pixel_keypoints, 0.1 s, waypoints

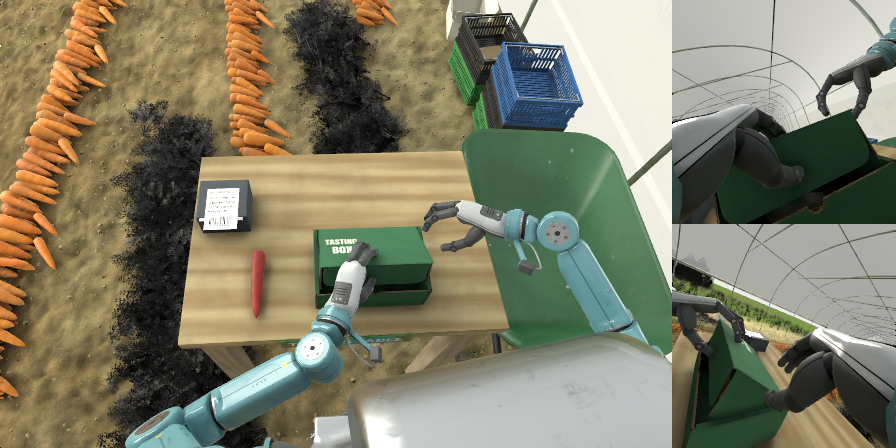R 211 25 873, -60 43 67, -65 -75 -11, 42, tips 15 18 124, 21 75 125, 4 75 125. L 72 91 858, 45 -18 87, 2 98 20, 44, tips 16 -19 124, 21 -77 125, 4 -80 125. Base. Camera 929, 4 -50 -86

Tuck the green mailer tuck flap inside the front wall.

R648478501608531500592502501t500500500i500500500m500500501 L509594509533595508533545510t498500500i499500500m500500500 B500500500
